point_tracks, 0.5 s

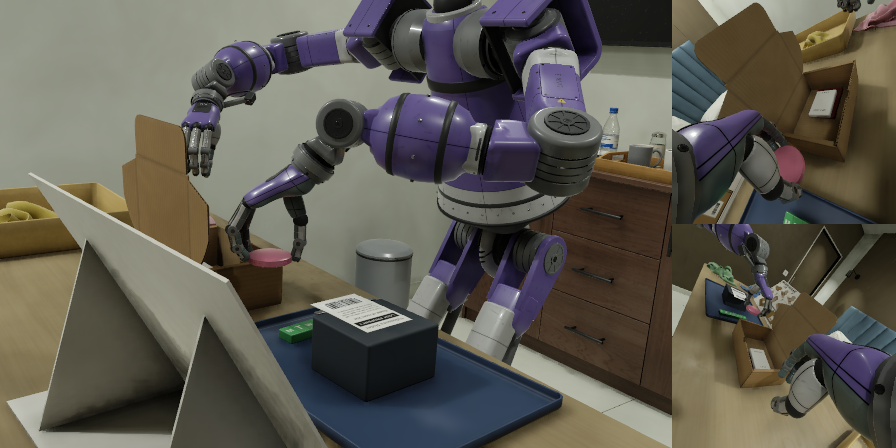R -256 -106 1371, -5 100 1, -4 0 -100, 30, tips 15 25 124, 21 69 125, 4 69 126, -12 70 122. L -97 40 1050, -4 97 25, 99 6 -10, 58, tips 15 -10 124, 21 -82 125, 4 -84 125, -13 -79 121. Base. Camera 417, 4 -97 -25
0: (206.4, 106.6, 1.370)
1: (206.0, 169.3, 1.396)
2: (200.3, 167.4, 1.346)
3: (0.015, 0.025, 0.124)
4: (0.021, 0.069, 0.125)
5: (0.004, 0.069, 0.126)
6: (-0.012, 0.070, 0.122)
10: (270.9, 170.4, 1.021)
11: (295.8, 251.8, 1.046)
12: (244.1, 248.4, 1.054)
13: (0.015, -0.010, 0.124)
14: (0.021, -0.082, 0.125)
15: (0.004, -0.084, 0.125)
16: (-0.013, -0.079, 0.121)
base: (0.000, 0.000, 0.000)

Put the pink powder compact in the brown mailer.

0: (206.3, 106.5, 1.370)
1: (206.0, 169.2, 1.396)
2: (200.2, 167.3, 1.346)
3: (0.015, 0.024, 0.124)
6: (-0.013, 0.070, 0.122)
10: (237.3, 162.2, 1.084)
11: (256.7, 237.0, 1.121)
12: (216.5, 238.2, 1.105)
13: (0.016, -0.032, 0.121)
14: (0.021, -0.068, 0.123)
15: (0.004, -0.076, 0.124)
16: (-0.012, -0.076, 0.121)
